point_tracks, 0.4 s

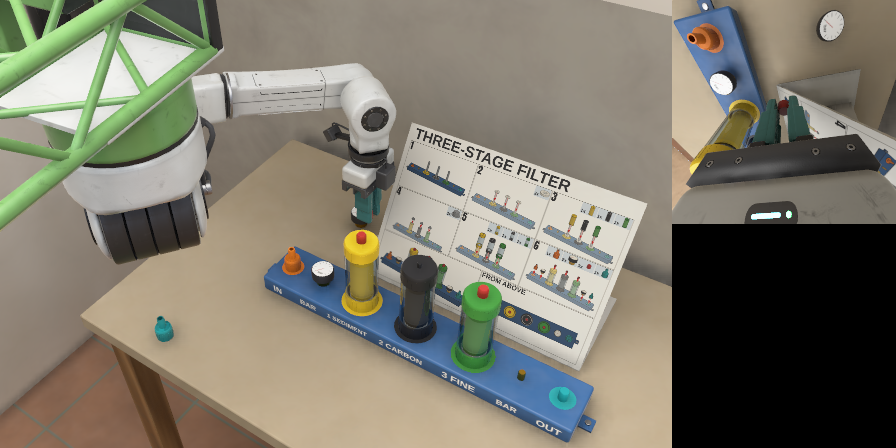R 59 -24 1295, 3 73 68, 57 -57 59, 16. Base. Camera 1002, -3 -74 -68
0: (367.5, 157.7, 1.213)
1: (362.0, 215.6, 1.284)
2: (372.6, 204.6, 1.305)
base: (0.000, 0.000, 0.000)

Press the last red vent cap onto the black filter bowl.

0: (395.3, 162.1, 1.121)
1: (389.1, 222.9, 1.194)
2: (397.5, 213.8, 1.210)
